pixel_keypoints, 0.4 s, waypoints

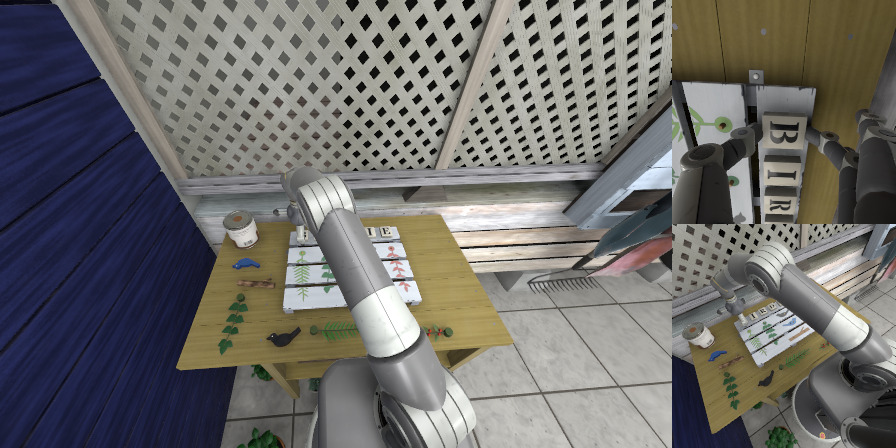R -149 44 1001, 0 70 71, -6 -71 70, 53, tips 0 -39 176, 30 101 174, 0 37 178, -30 95 177. Base. Camera 811, 0 -70 -71

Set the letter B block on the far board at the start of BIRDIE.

R463484501466521506466506496t500499500i500500500m500501500r500500500 B500500500
